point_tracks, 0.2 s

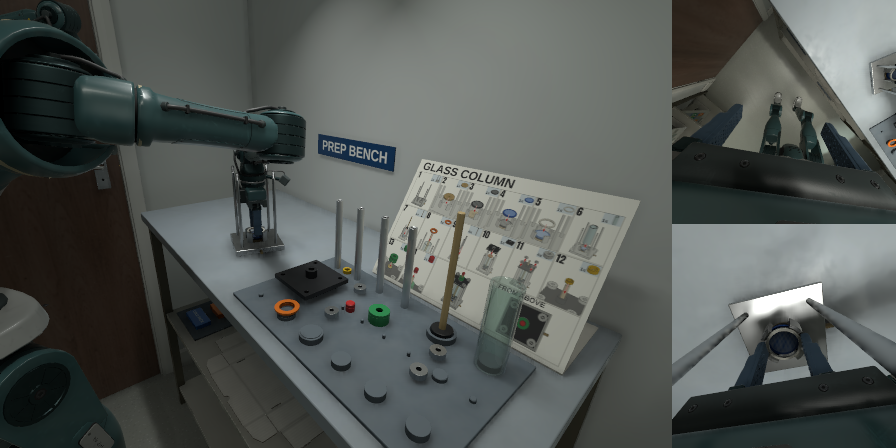R -223 9 960, -2 93 36, 38 34 -86, 47. L -616 -260 836, -3 93 36, 97 12 -22, 110. Base. Camera 412, 3 -93 -36
0: (252.2, 184.2, 0.916)
1: (252.8, 222.1, 0.988)
2: (257.1, 230.4, 0.931)
10: (68.5, 61.0, 0.793)
11: (102.7, 116.8, 0.821)
12: (59.6, 114.3, 0.850)
base: (0.000, 0.000, 0.000)

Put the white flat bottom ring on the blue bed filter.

0: (252.9, 184.2, 0.918)
1: (253.7, 222.6, 0.986)
2: (257.4, 229.7, 0.937)
10: (68.4, 60.9, 0.793)
11: (102.6, 116.7, 0.821)
12: (59.5, 114.3, 0.850)
